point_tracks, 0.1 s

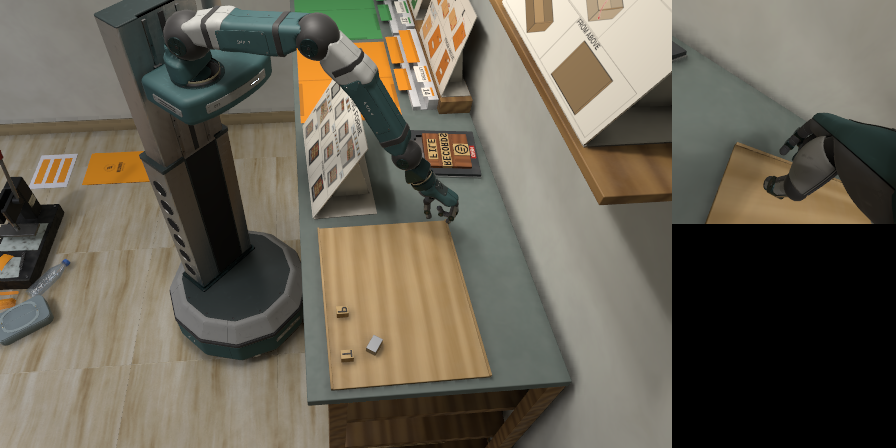R 284 -19 1423, -2 66 75, 95 24 -19, 23, tips 15 20 124, 15 74 125, 6 43 74. Base. Camera 1172, 0 -63 -77
0: (445.8, 185.2, 1.333)
1: (430.2, 214.4, 1.427)
2: (445.7, 218.1, 1.419)
3: (0.015, 0.020, 0.124)
4: (0.015, 0.074, 0.125)
5: (0.006, 0.043, 0.074)
base: (0.000, 0.000, 0.000)

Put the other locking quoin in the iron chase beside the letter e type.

0: (438.5, 200.6, 1.302)
1: (422.8, 230.5, 1.393)
2: (438.5, 234.9, 1.384)
